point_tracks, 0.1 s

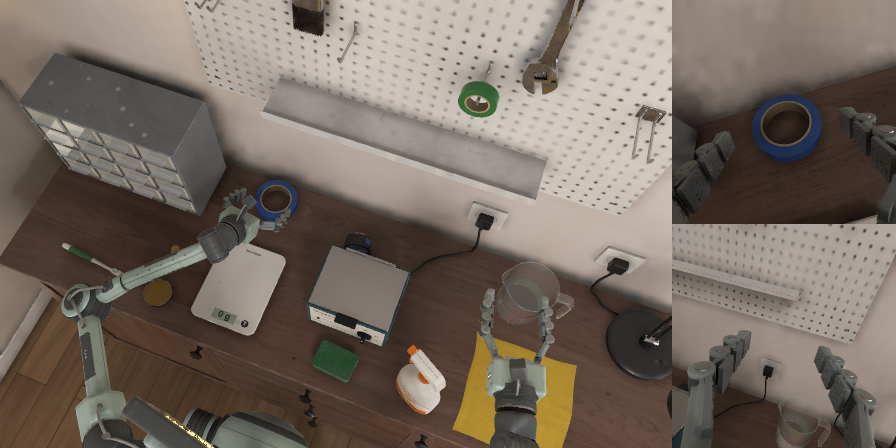R 310 135 1042, 15 -86 50, 99 14 -6, 78. L -175 -55 1524, 38 -42 82, 89 41 -20, 116. Camera 1442, 0 -42 -91
0: (514.8, 369.6, 0.983)
1: (486.6, 297.2, 1.045)
2: (544.1, 305.8, 1.039)
10: (241.1, 221.0, 1.425)
11: (288.9, 212.2, 1.511)
12: (242.0, 190.2, 1.537)

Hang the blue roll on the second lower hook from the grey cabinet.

0: (514.8, 369.6, 0.983)
1: (486.7, 297.2, 1.045)
2: (544.2, 305.8, 1.039)
10: (241.8, 220.7, 1.430)
11: (289.5, 211.8, 1.515)
12: (242.7, 189.9, 1.542)
